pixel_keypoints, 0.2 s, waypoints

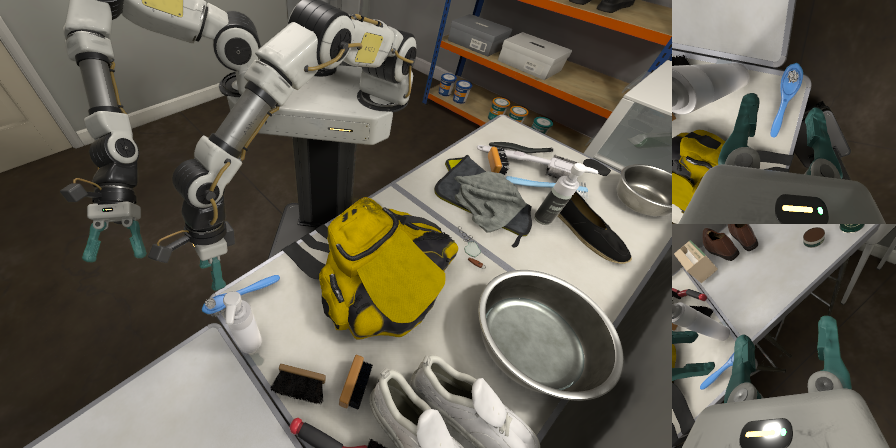R -404 54 635, 9 99 -14, -99 8 -9, 72. L -238 92 668, -10 81 58, -57 -52 63, 53. Camera 703, 2 -65 -76

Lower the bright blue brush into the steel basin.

R280447499307539500252546499 L370504533372560529384594529
